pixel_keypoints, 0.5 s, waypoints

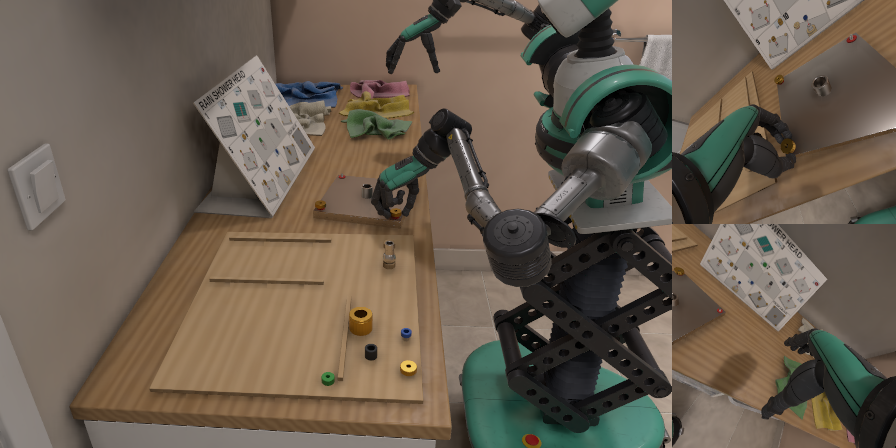R 202 -403 1495, 3 87 49, -99 -2 10, 96, tips 15 -12 123, 21 106 124, 4 106 125, -13 107 122, -28 104 102. L 131 -29 1247, 4 86 50, 100 0 -7, 23, tips 15 -28 124, 24 -66 126, 6 -66 125, -10 -40 64, -21 -39 58. Base. Camera 625, -3 -87 -49

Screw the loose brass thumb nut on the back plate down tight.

R578196500598267500554268500 L560402501563480497555477503t503471490i498515495m499513495r500499499l500499499 B500500500
